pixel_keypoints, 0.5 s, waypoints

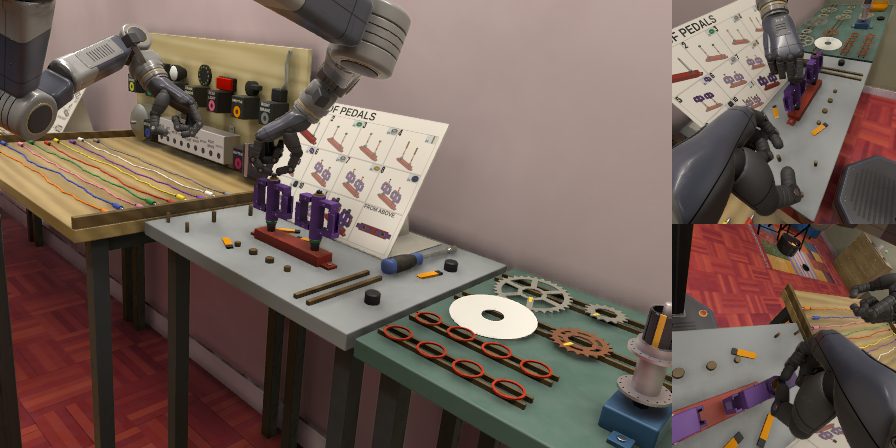R -125 -94 1109, -9 95 30, -100 -9 -1, 0, tips 18 35 107, 19 55 109, 6 43 69, -10 40 62, -21 39 56. L -336 -176 1157, -5 98 -18, -99 -7 -9, 14, tips 18 -27 106, 17 -67 108, 6 -44 74, -10 -40 66, -21 -39 60. Base. Camera 390, 9 -95 -30

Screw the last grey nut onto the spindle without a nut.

R442339500442432494436428507t503522486i505478484m500500495r500501496l500501497 L344292500329371500349373500t500499501i501500500m500500500r500500500l500500500 B500501500
